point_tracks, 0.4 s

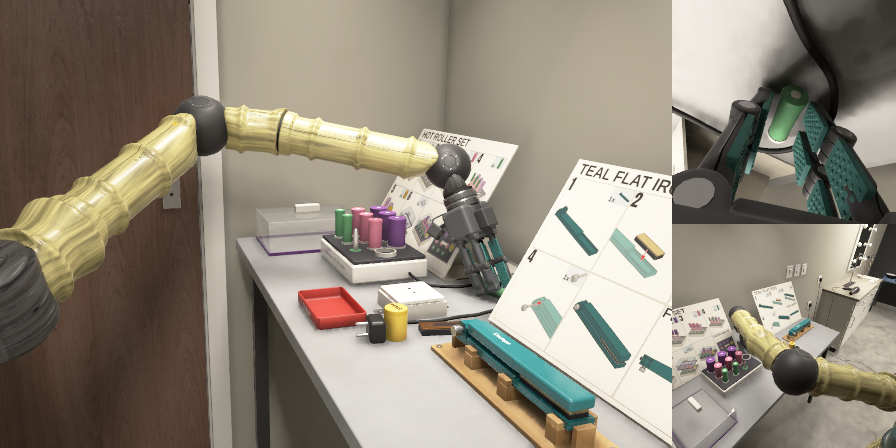R 287 106 1116, 32 93 -16, 74 -15 65, 31. Camera 1240, 1 -97 -23
0: (467.8, 219.7, 1.135)
1: (483.2, 283.4, 1.099)
2: (499.1, 277.6, 1.132)

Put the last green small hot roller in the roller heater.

0: (467.7, 219.6, 1.135)
1: (488.0, 281.5, 1.109)
2: (494.2, 279.2, 1.122)
